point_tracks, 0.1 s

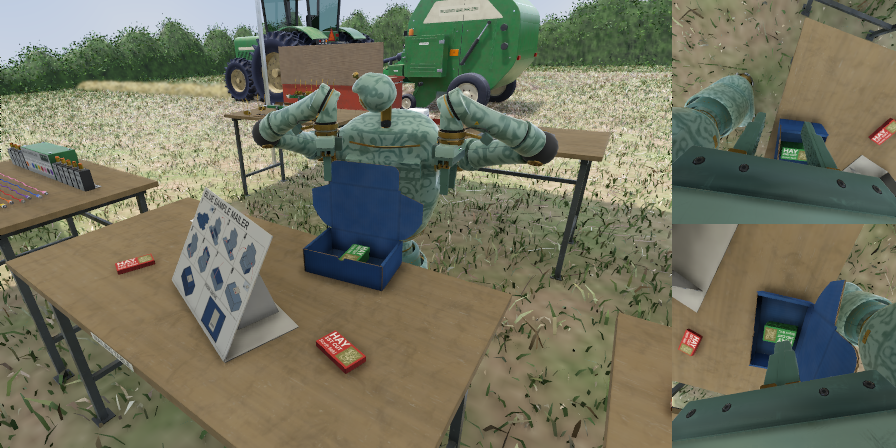R -23 -138 1109, 3 92 40, 5 -40 92, 0. L 302 -100 1035, 4 91 41, -54 37 -76, 51. Base. Camera 623, -4 -91 -42
0: (325.2, 133.5, 1.061)
1: (326.7, 176.4, 1.100)
2: (327.1, 174.4, 1.118)
10: (450.2, 141.7, 0.986)
11: (442.3, 189.9, 1.009)
12: (450.6, 182.2, 1.062)
base: (0.000, 0.000, 0.000)

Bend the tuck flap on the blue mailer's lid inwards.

0: (329.3, 119.7, 1.053)
1: (329.6, 163.3, 1.093)
2: (331.7, 161.4, 1.110)
10: (430.9, 138.3, 0.971)
11: (423.9, 187.4, 0.992)
12: (431.5, 179.7, 1.048)
